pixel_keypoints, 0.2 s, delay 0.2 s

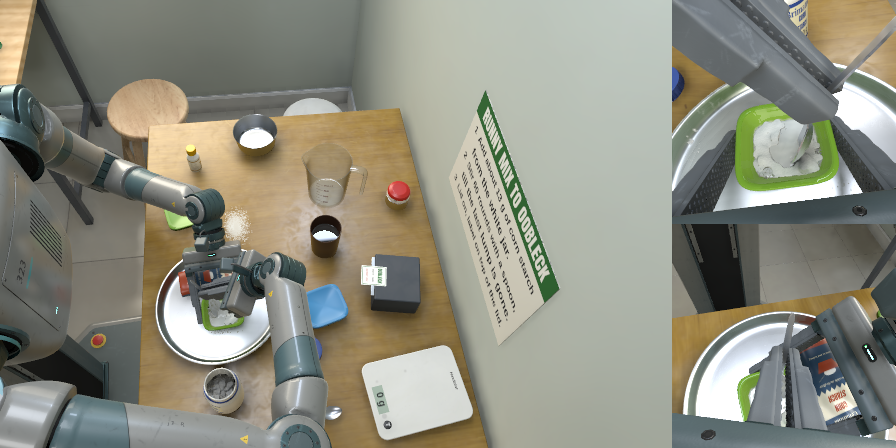R -284 149 1177, -71 21 67, 22 -84 50, 5. L -264 210 1256, 11 96 25, -98 15 -15, 95. Base. Camera 1237, 6 -50 -87

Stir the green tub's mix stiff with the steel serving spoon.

R408599494374614496377603493 L379560500364638501411625500 B500500500
